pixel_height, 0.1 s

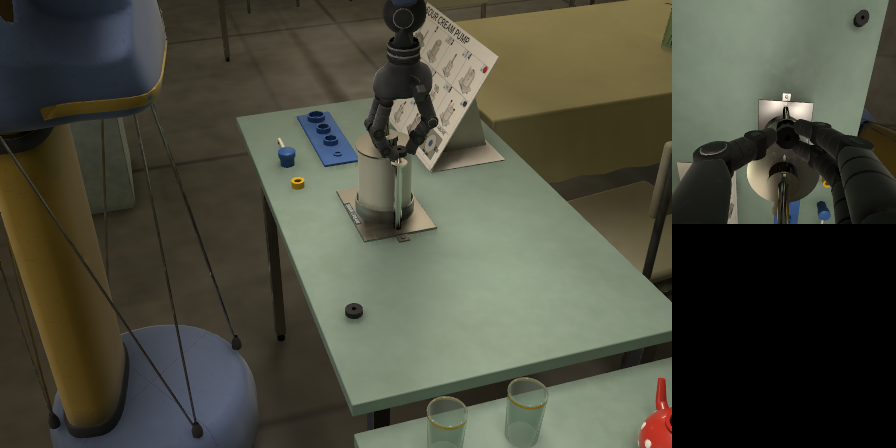R 107 680 1303, 0 100 0, -96 0 -27, 19, tips 0 -20 176, 15 21 178, -15 22 177. Base. Camera 876, -2 55 84, 100 3 0

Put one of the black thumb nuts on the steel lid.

R400148190500500500485t500513495i500487495m500490496 B500500500
